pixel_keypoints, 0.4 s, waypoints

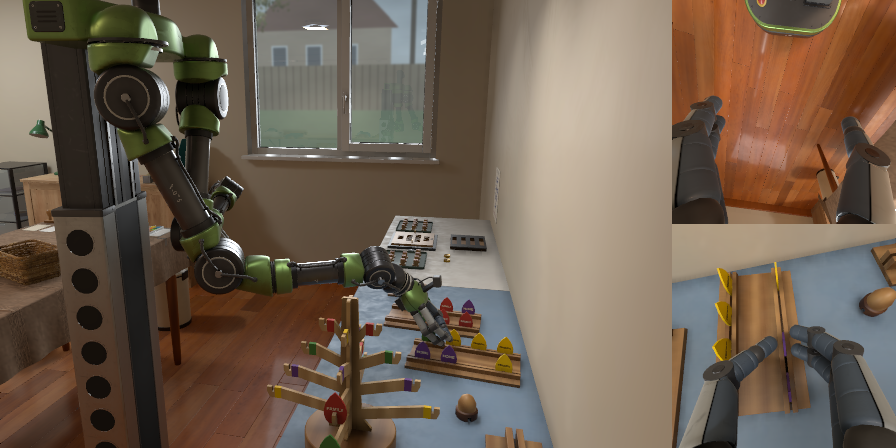R 254 261 1185, 61 79 -9, -37 18 -91, 14, tips 0 -16 145, 12 15 147, -12 15 147. L -426 107 1727, 0 97 24, -100 -1 4, 126, tips 0 75 145, 12 -74 147, -12 -74 147. Base. Camera 1404, 0 -97 -24

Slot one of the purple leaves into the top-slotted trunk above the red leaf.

R575624506607682502605689511t500505500i500493500m500495500 L373494500354545500396545500 B500500500
